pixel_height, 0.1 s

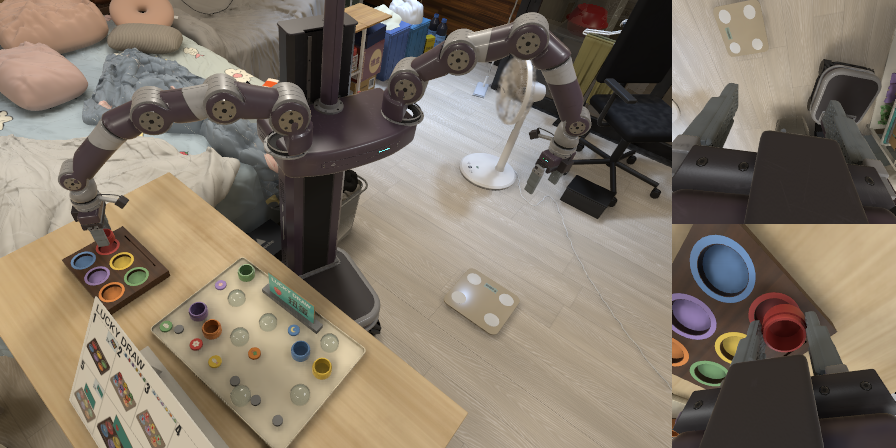R -602 958 819, 0 100 0, -26 0 97, 46. L 685 830 990, 0 100 0, -88 0 -48, 94. Base. Camera 1023, 5 73 69, 100 -7 0

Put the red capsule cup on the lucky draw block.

R102235067500500500490 B500500500
